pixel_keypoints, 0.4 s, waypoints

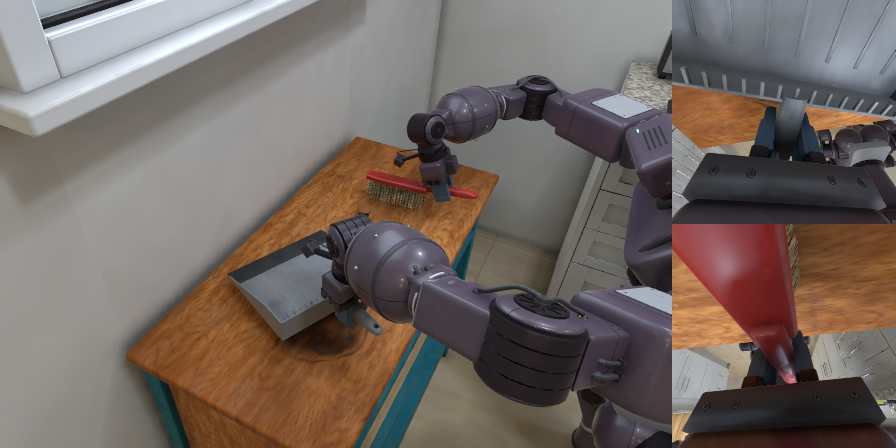R 265 -76 1242, 34 82 46, 41 -57 71, 22. L 26 160 925, -1 78 63, 80 -38 48, 22. Camera 783, 0 -78 -63

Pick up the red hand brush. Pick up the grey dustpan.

R591389499602456507604450495 L503559498507628490496631507
